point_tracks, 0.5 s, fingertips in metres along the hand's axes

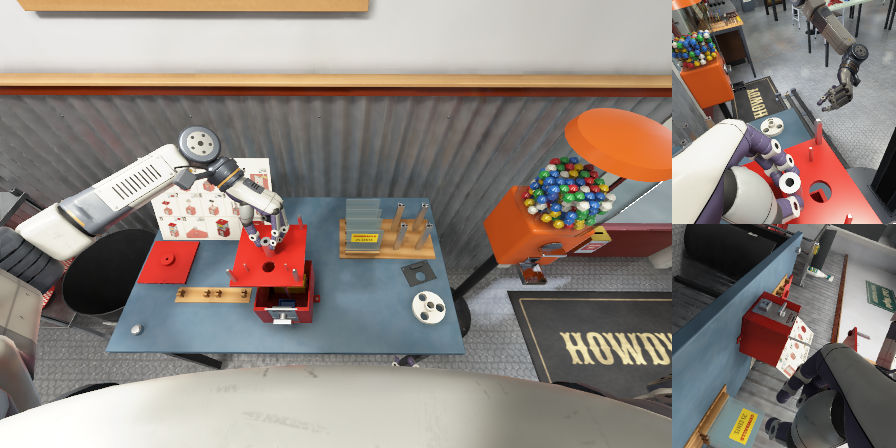R 159 325 632, 2 -58 82, -100 -2 2, 7, tips 15 31 125, 15 63 126, 6 43 74, -10 40 66, -21 39 60. L -148 37 580, 2 88 48, -100 0 5, 14, tips 15 -30 125, 24 -59 126, 6 -58 125, -10 -43 56, -22 -41 51. Base. Head 0 56. Camera 865, 0 -56 -83
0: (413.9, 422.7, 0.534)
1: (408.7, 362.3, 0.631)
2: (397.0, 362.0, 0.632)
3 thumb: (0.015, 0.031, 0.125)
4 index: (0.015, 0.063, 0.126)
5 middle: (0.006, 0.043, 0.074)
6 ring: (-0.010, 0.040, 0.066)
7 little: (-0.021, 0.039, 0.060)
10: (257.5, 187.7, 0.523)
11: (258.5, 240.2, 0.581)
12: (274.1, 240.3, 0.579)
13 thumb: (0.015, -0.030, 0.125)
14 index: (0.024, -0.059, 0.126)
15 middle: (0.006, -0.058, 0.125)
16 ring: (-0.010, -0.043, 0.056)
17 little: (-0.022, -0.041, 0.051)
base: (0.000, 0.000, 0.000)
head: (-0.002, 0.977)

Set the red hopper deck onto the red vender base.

0: (414.0, 422.9, 0.533)
1: (408.9, 362.4, 0.631)
2: (397.2, 362.0, 0.632)
4 index: (0.015, 0.064, 0.126)
7 little: (-0.021, 0.040, 0.060)
10: (262.9, 203.0, 0.561)
11: (266.2, 250.8, 0.619)
12: (275.0, 250.9, 0.618)
13 thumb: (0.018, -0.048, 0.120)
14 index: (0.022, -0.046, 0.122)
15 middle: (0.005, -0.052, 0.123)
16 ring: (-0.011, -0.043, 0.055)
17 little: (-0.021, -0.041, 0.051)
head: (-0.003, 0.977)
